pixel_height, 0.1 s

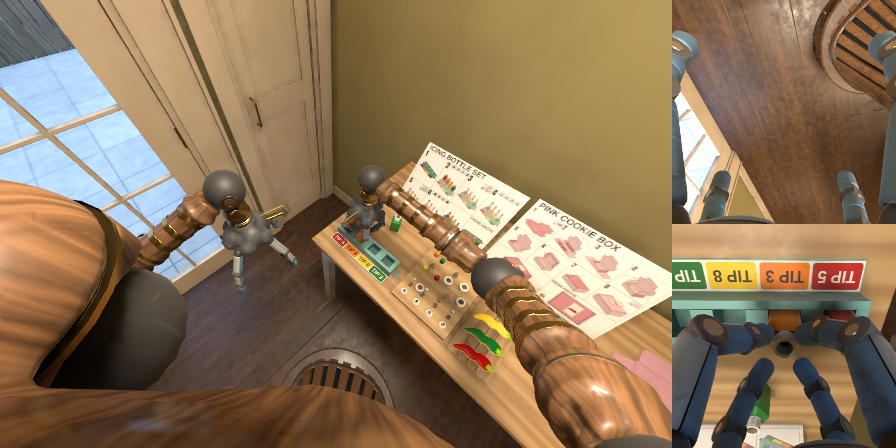R 109 824 529, 0 100 1, 2 -1 100, 36, tips 0 -27 179, 27 0 178, 0 28 179, -28 0 178. L -228 667 341, 0 100 -1, 96 0 -29, 195, tips 0 110 179, 110 0 179, 0 -110 179, -110 0 179. Base. Camera 935, 0 83 56, 100 0 0

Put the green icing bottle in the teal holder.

R367224130500497500502t500499500i502500500m500502500r500500500 L259252268500500500500 B500500500
